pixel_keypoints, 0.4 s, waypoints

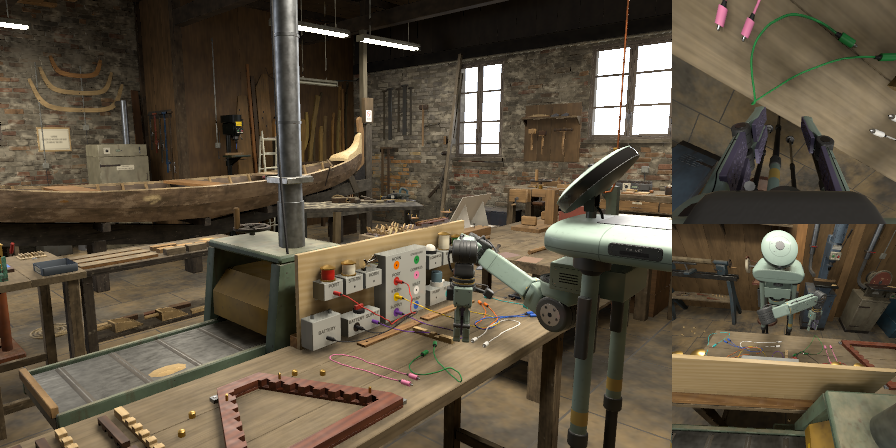R 372 322 1528, 0 99 16, 25 -16 96, 45. Base. Camera 698, -2 -99 -16

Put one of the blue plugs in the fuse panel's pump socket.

R642592554633651562644642550 B500500500
